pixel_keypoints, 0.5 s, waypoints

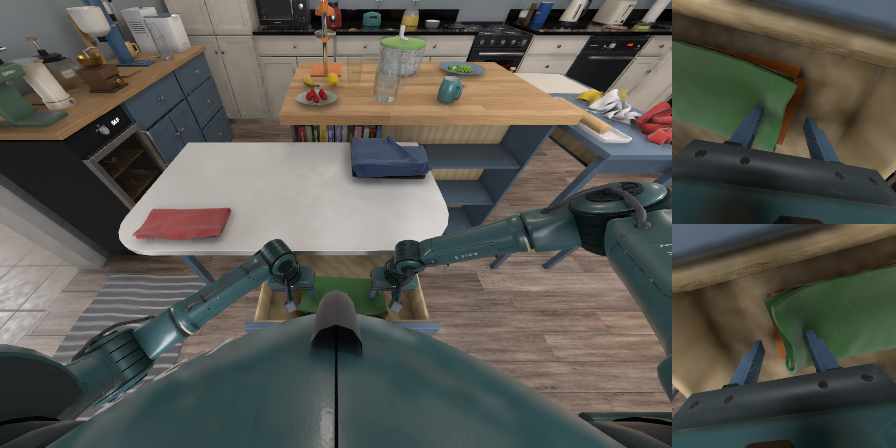R 136 203 650, -12 63 77, -99 -8 -8, 58. L -100 202 650, 13 62 77, -99 8 10, 58. Base. Head 0 49. Camera 1340, 0 -66 -75

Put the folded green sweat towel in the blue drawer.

R568573499568601499540599499 L444573496444602496470600497 B500500500
